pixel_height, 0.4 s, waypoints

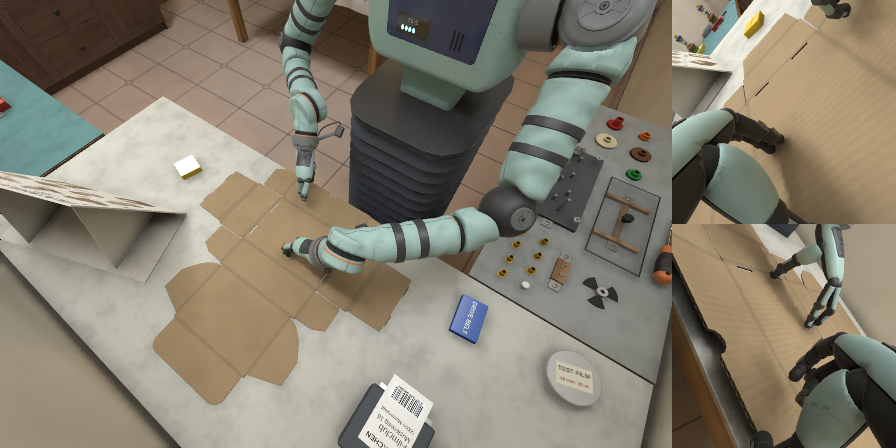R -84 666 480, -3 99 -10, -19 -10 -98, 33, tips 14 7 93, 13 69 92, 5 37 63. L -76 670 286, -2 100 0, 89 2 -46, 81, tips 12 10 103, 18 -89 104, 4 -90 105. Base. Camera 684, -2 87 49, 100 2 0

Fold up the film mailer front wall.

R305188033499499499485t497504497i500500500m500500500 L309261002499501495500t500500500i500500500m501503501 B500500500
